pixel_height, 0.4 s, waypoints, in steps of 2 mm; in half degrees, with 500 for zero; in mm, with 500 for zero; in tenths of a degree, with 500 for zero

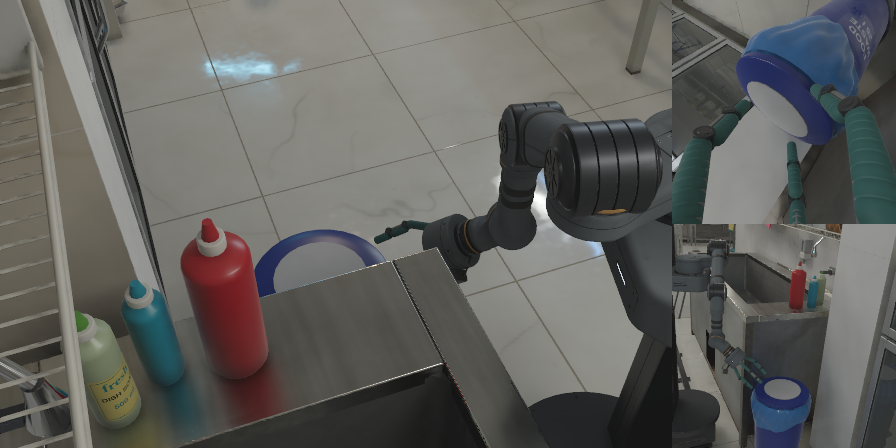R 34 1215 1020, -73 64 23, 63 77 -12, 100. Base. Camera 1845, -3 73 68, 100 5 0

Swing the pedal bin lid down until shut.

R385267315499500500500 B500500500
